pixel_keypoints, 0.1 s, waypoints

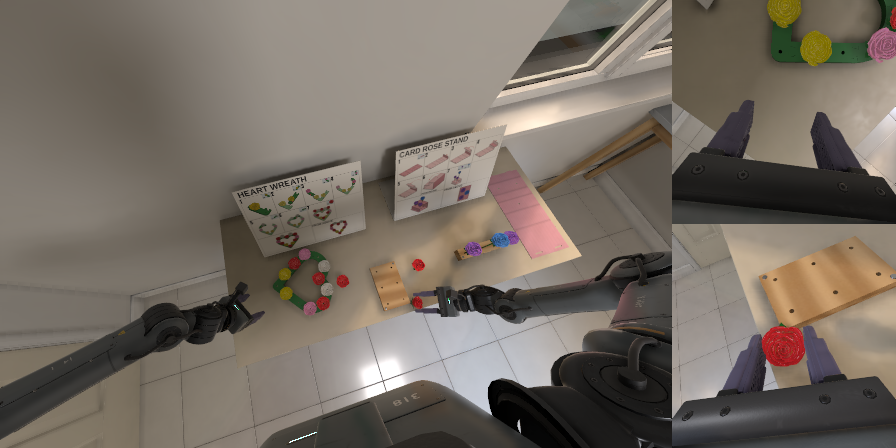R 295 281 821, -80 23 56, -2 -93 36, 44. L -270 266 737, 20 15 97, 72 64 -25, 66. Base. Camera 892, 0 -36 -93

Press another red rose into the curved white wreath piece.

R621612473585627477583603473 L391635500424636500407607500 B500500500
